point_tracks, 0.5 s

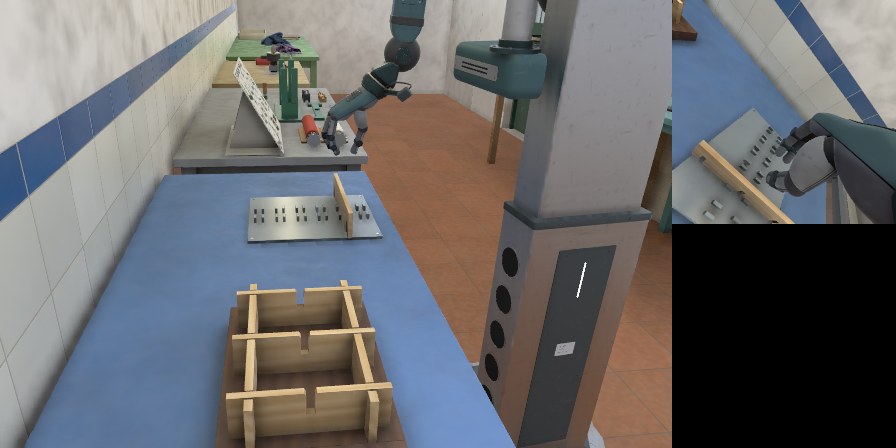R 21 -170 1191, -4 86 50, -99 3 -13, 24, tips 15 27 124, 21 66 125, 4 66 126. Base. Camera 507, 2 -91 -41
0: (346.9, 94.9, 1.131)
1: (353.8, 147.3, 1.194)
2: (334.6, 147.5, 1.188)
3: (0.015, 0.027, 0.124)
4: (0.021, 0.066, 0.125)
5: (0.004, 0.066, 0.126)
base: (0.000, 0.000, 0.000)

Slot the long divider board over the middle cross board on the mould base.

0: (346.4, 121.8, 1.158)
1: (353.2, 171.6, 1.221)
2: (334.5, 171.9, 1.215)
